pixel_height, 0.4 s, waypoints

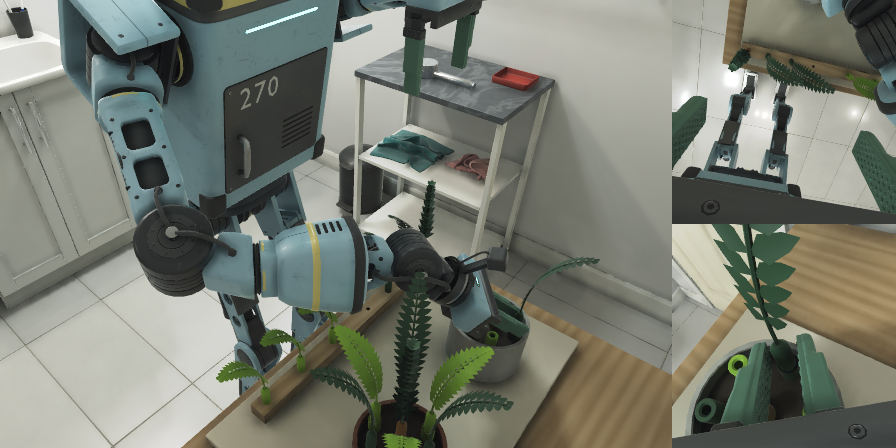R 269 603 531, 81 59 0, -1 1 -100, 21. L 136 276 685, 0 100 0, -65 0 -76, 110. Base. Camera 730, 0 62 79, 100 0 0

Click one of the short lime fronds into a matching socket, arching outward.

R515319129500500501506 L436069455 B500500500
